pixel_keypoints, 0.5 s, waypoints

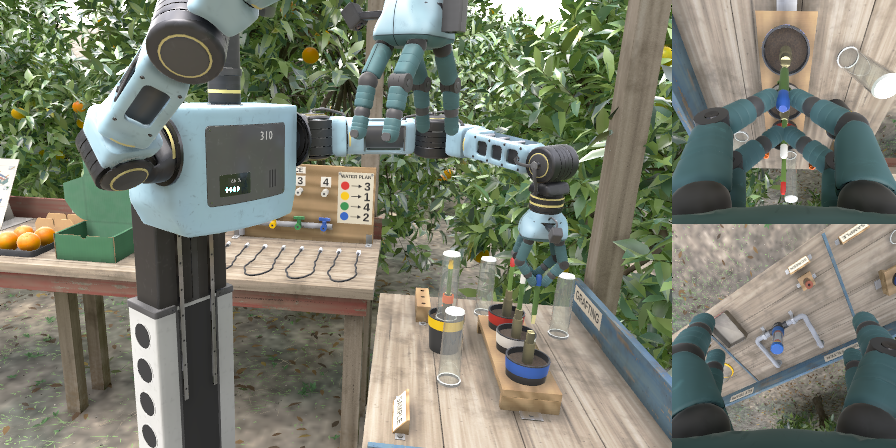R 78 -106 558, -3 97 25, 62 -18 77, 112, tips 19 -66 131, 19 66 131, -19 66 131, -19 -66 131. L 387 100 1008, 0 95 32, -99 -4 12, 5, tips 18 10 131, 19 -11 131, -19 -6 129, -19 6 129. Base. Camera 592, 3 -97 -25

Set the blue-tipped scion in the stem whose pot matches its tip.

R579171500537355500600348500 L703514509690600508700601509t500491497i500515493m500507497r500492496 B500500500
